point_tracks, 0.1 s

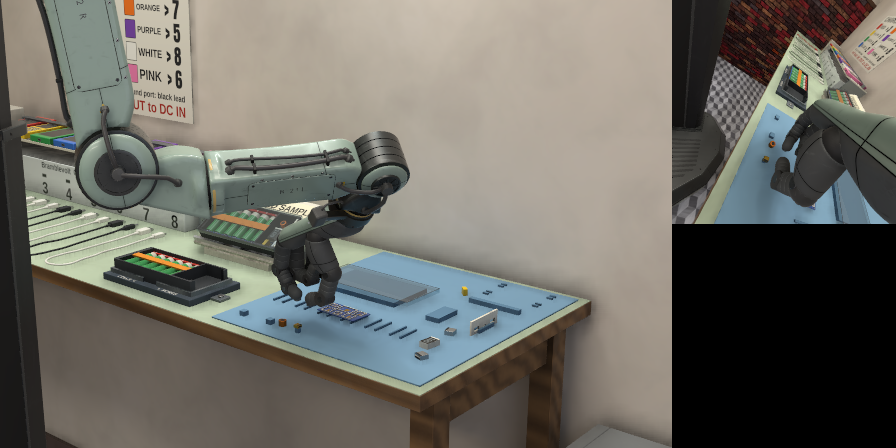R -44 115 1599, -2 96 29, -66 -23 71, 3, tips 23 40 129, 24 72 131, 8 53 90, -13 48 80. Camera 596, 0 -96 -28
0: (305.9, 223.4, 1.564)
1: (310.2, 304.4, 1.591)
2: (299.8, 299.8, 1.608)
3: (0.023, 0.040, 0.129)
4: (0.024, 0.072, 0.131)
5: (0.008, 0.053, 0.090)
6: (-0.013, 0.048, 0.080)

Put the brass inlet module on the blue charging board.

0: (306.1, 224.1, 1.564)
1: (310.2, 305.1, 1.591)
2: (299.9, 300.6, 1.607)
3: (0.023, 0.041, 0.129)
4: (0.024, 0.073, 0.131)
5: (0.008, 0.052, 0.090)
6: (-0.013, 0.048, 0.079)
